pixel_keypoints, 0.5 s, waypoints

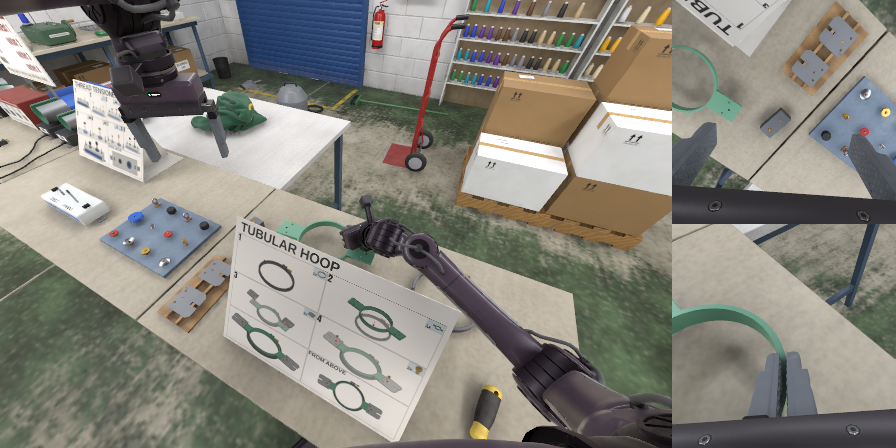R 35 16 768, -38 -9 92, 88 -35 33, 4. L -264 -131 468, 0 69 73, -99 9 -9, 110. Base. Head -7 47. Camera 625, 0 -68 -73

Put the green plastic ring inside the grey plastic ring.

R606554341571539372576535368 L320281497316394498390387498 B500500500
